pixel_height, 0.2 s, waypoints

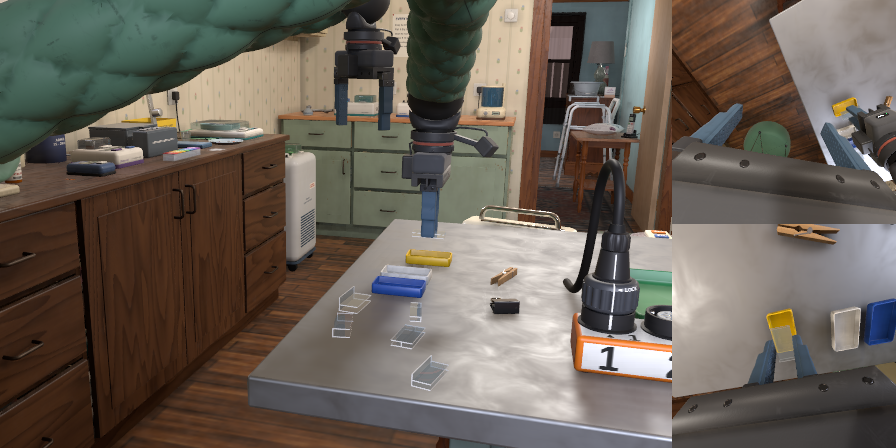R 150 242 1012, 0 100 0, -27 0 -96, 24. L 47 90 1181, 0 100 0, 59 0 -81, 110. Camera 300, 0 23 97, 100 -1 0

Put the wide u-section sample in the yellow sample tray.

R429233046500500500492 L361120210500500500500
